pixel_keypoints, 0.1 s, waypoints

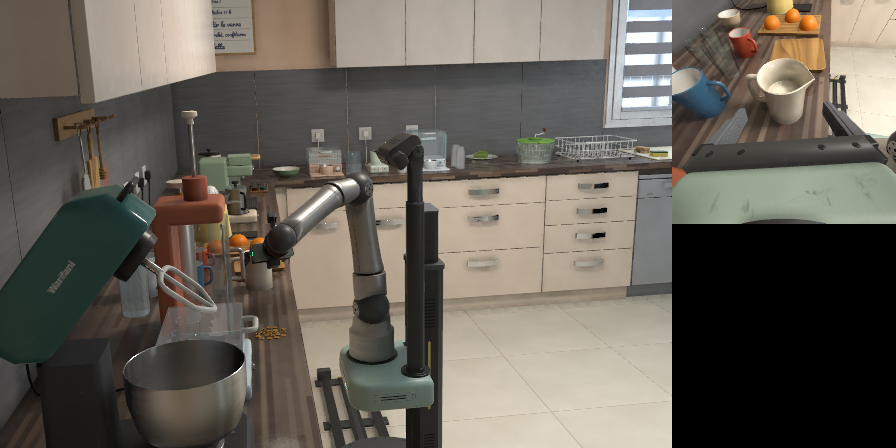R -213 108 2017, -31 31 90, 93 -12 36, 110. Base. Camera 673, -3 -97 -23

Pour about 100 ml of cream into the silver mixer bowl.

R434543513404564512445555512
